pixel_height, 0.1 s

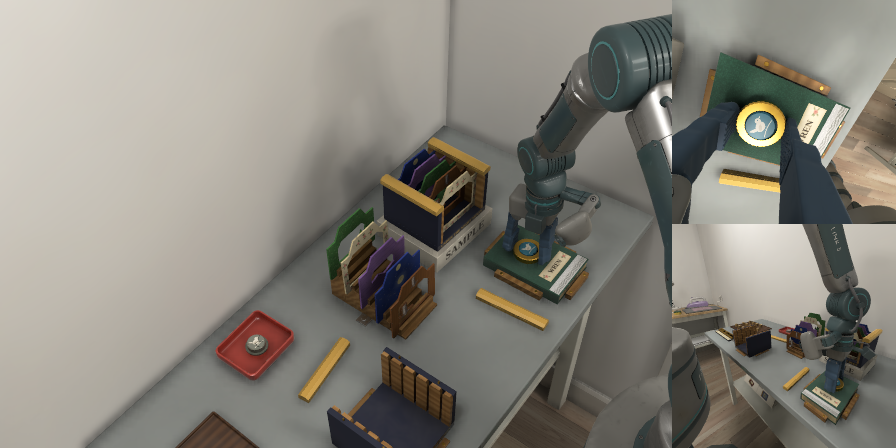R 313 1118 973, 8 100 -5, 82 -9 -57, 55. Base. Camera 1159, -5 72 69, 100 8 0

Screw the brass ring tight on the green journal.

R535257040499562500490 B500500500
